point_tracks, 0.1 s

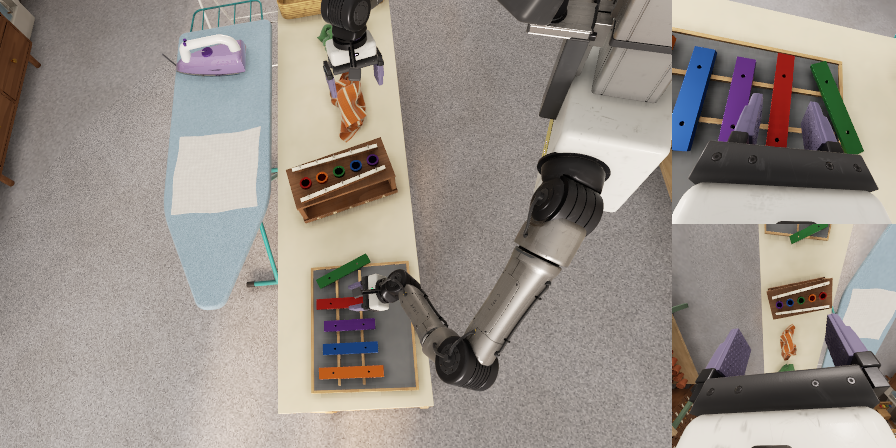R 43 -311 1078, 14 59 79, -96 28 -4, 94. L 57 215 1433, -71 27 64, -2 -93 37, 50. Base. Camera 1483, -17 -36 -92
0: (348.1, 32.2, 0.983)
1: (379.3, 74.4, 1.080)
2: (329.6, 88.2, 1.076)
10: (386.8, 289.2, 1.355)
11: (354.2, 285.1, 1.446)
12: (355.0, 308.6, 1.420)
base: (0.000, 0.000, 0.000)

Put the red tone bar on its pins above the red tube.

0: (348.1, 32.2, 0.983)
1: (379.3, 74.5, 1.081)
2: (329.6, 88.3, 1.076)
10: (383.4, 290.2, 1.367)
11: (351.4, 286.0, 1.457)
12: (352.1, 309.3, 1.431)
